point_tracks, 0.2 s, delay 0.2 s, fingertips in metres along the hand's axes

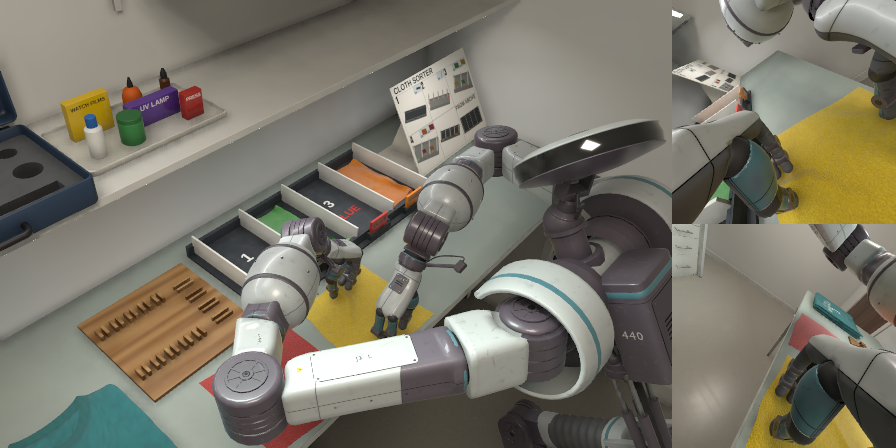R 135 255 1455, -3 78 63, -67 45 -59, 29, tips 18 19 154, 30 68 155, 6 68 155. L 19 153 1574, -1 77 64, -66 47 -58, 24, tips 20 -23 154, 30 -68 155, 6 -68 154. Base. Camera 1131, 2 -78 -63
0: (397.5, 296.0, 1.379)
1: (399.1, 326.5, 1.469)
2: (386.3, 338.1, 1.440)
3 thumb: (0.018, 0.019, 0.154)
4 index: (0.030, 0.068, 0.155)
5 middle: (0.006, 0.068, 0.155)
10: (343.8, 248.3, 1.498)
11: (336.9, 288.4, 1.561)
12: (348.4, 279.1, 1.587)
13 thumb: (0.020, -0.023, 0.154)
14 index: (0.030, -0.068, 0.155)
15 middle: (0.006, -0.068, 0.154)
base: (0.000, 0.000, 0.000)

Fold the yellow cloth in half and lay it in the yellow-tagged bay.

0: (397.5, 296.8, 1.380)
1: (396.5, 329.7, 1.464)
2: (388.7, 336.8, 1.446)
3 thumb: (0.019, 0.028, 0.153)
4 index: (0.030, 0.069, 0.154)
5 middle: (0.006, 0.069, 0.155)
10: (343.5, 248.8, 1.498)
11: (337.4, 288.2, 1.563)
12: (347.9, 279.8, 1.587)
13 thumb: (0.021, -0.028, 0.153)
14 index: (0.030, -0.068, 0.154)
15 middle: (0.005, -0.069, 0.155)
